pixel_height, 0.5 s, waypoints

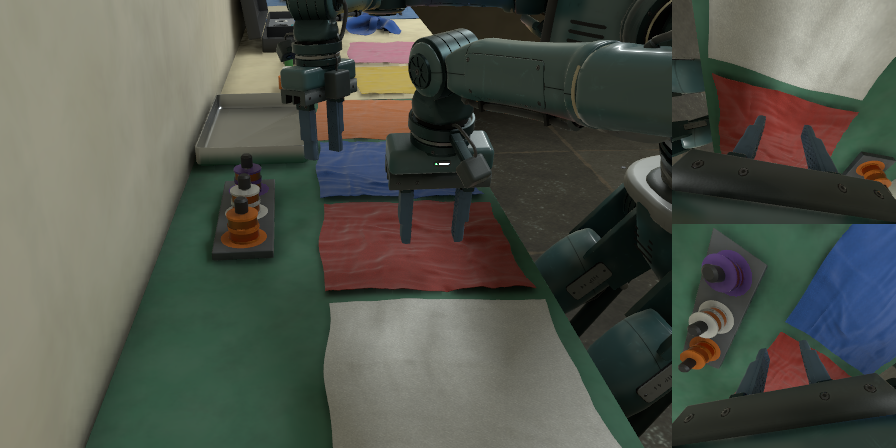R -23 357 967, 4 100 -8, 66 3 75, 42. L 108 376 733, 0 99 17, -100 0 -5, 50. Base. Camera 449, -1 45 89, 100 1 0

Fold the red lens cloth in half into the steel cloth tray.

R382160077494565494503 L431229073 B500500500
